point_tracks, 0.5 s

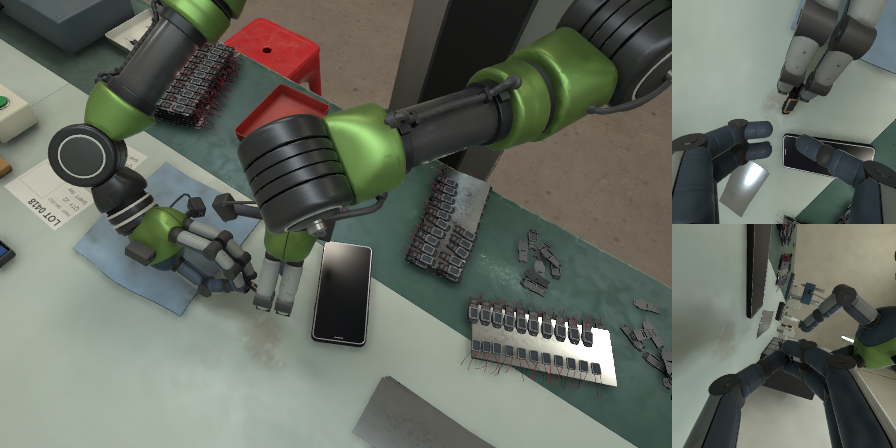R -121 71 581, 88 47 -9, 32 -73 -61, 0, tips 0 -6 144, 12 7 146, -12 5 145. L -67 78 565, -20 72 66, 15 -64 75, 22, tips 0 20 129, 12 -19 131, -12 -18 131. Camera 621, 9 -54 -84
0: (157.2, 234.7, 0.592)
1: (236.7, 284.8, 0.587)
2: (239.8, 274.3, 0.575)
3: (0.000, -0.006, 0.144)
4: (0.012, 0.007, 0.146)
5: (-0.012, 0.005, 0.145)
10: (294.7, 214.8, 0.485)
11: (284.3, 274.7, 0.580)
12: (276.0, 300.5, 0.549)
13: (0.000, 0.020, 0.129)
14: (0.012, -0.019, 0.131)
15: (-0.012, -0.018, 0.131)

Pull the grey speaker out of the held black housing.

0: (157.1, 234.8, 0.592)
1: (236.6, 284.8, 0.587)
2: (239.7, 274.4, 0.575)
3: (0.000, -0.005, 0.144)
4: (0.012, 0.004, 0.145)
5: (-0.012, 0.004, 0.145)
10: (309.6, 218.7, 0.471)
11: (296.6, 279.5, 0.566)
12: (288.8, 306.3, 0.534)
14: (0.012, -0.020, 0.130)
15: (-0.012, -0.018, 0.130)
